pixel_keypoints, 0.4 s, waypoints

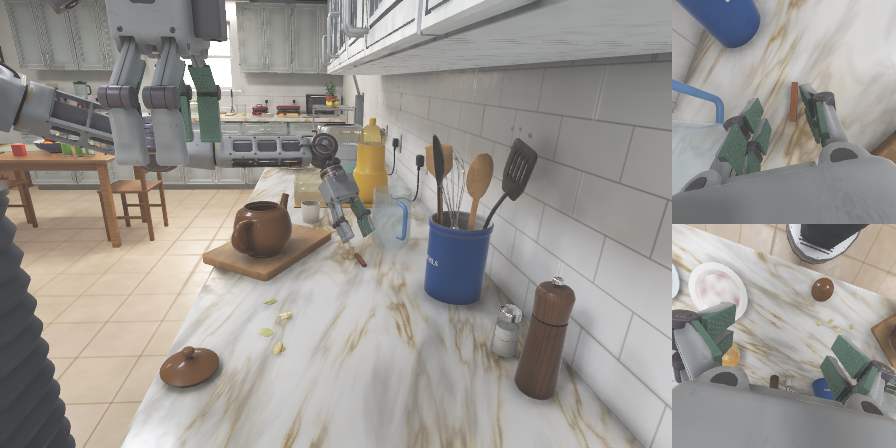R -144 -67 363, -1 94 34, -6 -34 94, 112. L 52 17 990, 38 90 -21, -85 24 -48, 50. Camera 421, 1 -94 -34

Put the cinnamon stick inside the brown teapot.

R326171500316412500363375500 L504468496514536501530528492
